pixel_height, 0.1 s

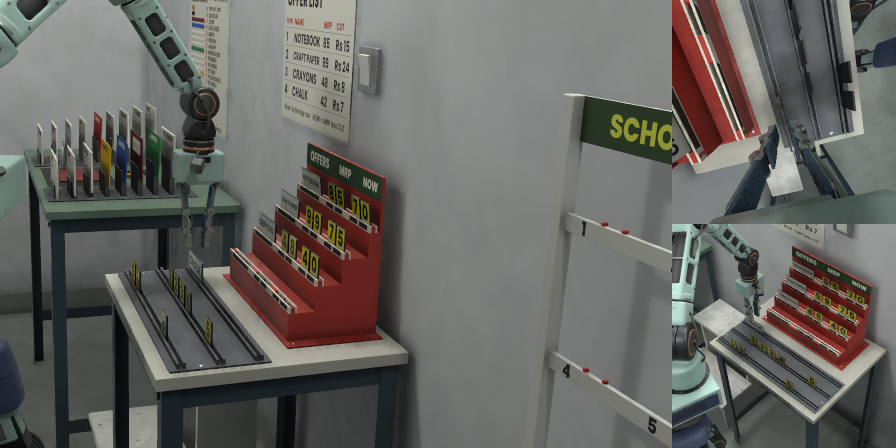R -262 491 1791, 0 100 -1, -93 -1 -37, 21. Base. Camera 572, 1 24 97, 100 -5 0

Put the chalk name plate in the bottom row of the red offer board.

R196240072501500500500
